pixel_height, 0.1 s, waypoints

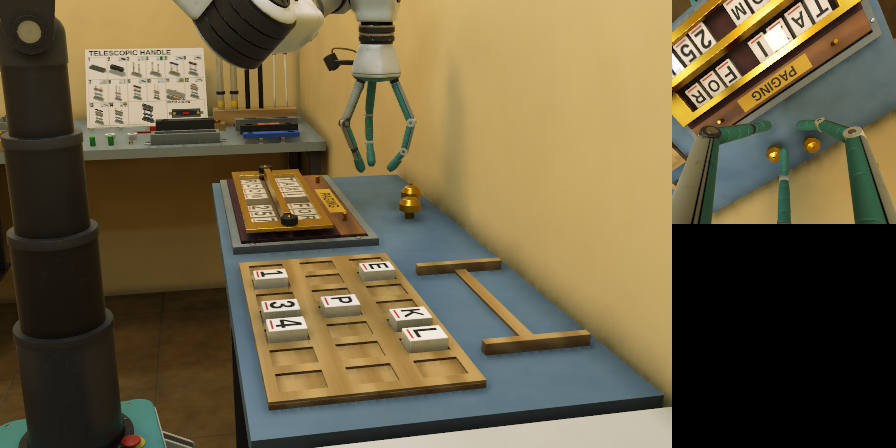R 66 274 1265, 0 100 0, 79 0 61, 45, tips 0 -29 199, 25 14 199, -25 15 199. Base. Camera 360, 0 29 96, 100 0 0

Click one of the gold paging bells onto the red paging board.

R408174075499494500499t500500500i499500500m501500500
